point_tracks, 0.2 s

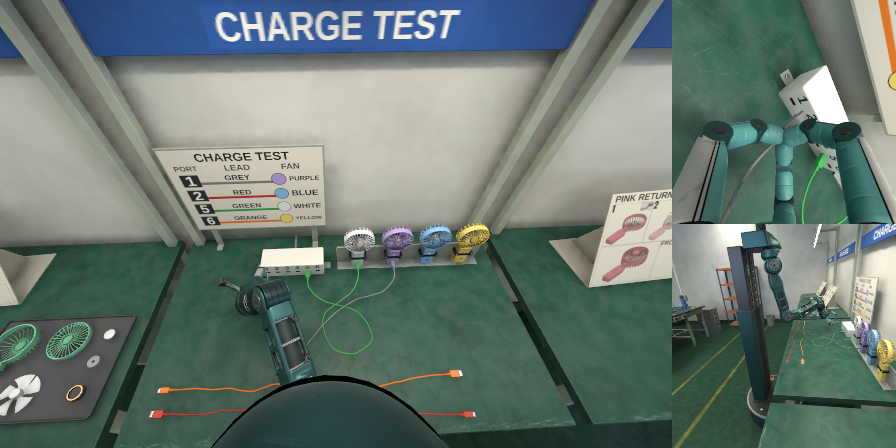R -211 178 795, -6 -6 100, 84 -54 2, 0, tips 0 -9 138, 6 3 136, -9 5 138. Base. Head -3 48. Camera 770, 0 -67 -74
0: (254.6, 296.6, 0.675)
1: (261.2, 284.8, 0.795)
2: (267.0, 281.1, 0.795)
3: (0.000, -0.009, 0.138)
4: (0.006, 0.003, 0.136)
5: (-0.009, 0.005, 0.138)
base: (0.000, 0.000, 0.000)
head: (-0.057, 0.835)

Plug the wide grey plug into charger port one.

0: (255.8, 298.3, 0.700)
1: (261.2, 286.7, 0.819)
2: (267.4, 282.7, 0.820)
3: (0.000, 0.006, 0.126)
4: (-0.010, -0.006, 0.121)
5: (0.009, -0.005, 0.121)
